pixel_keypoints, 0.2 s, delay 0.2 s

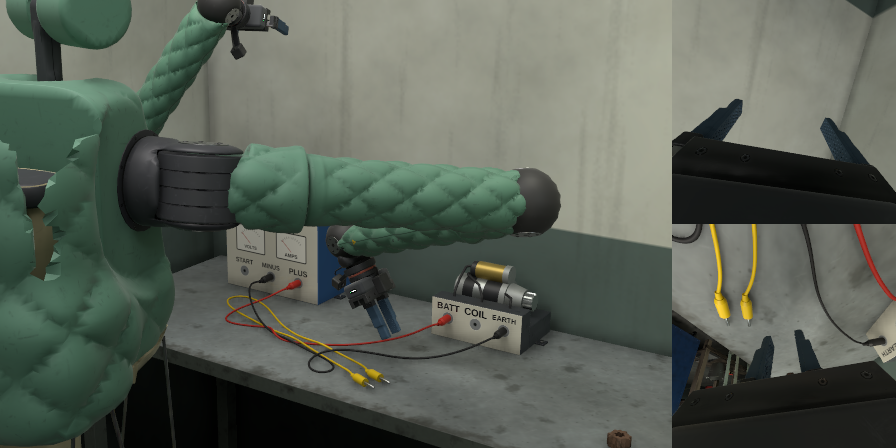R 110 219 2060, 42 91 -2, 54 -23 81, 30. L -171 -436 2227, 32 6 94, -94 -10 33, 110. Base. Camera 867, 0 -96 -28

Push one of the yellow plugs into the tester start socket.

R512586501520672497539664492 L401187500 B500500500
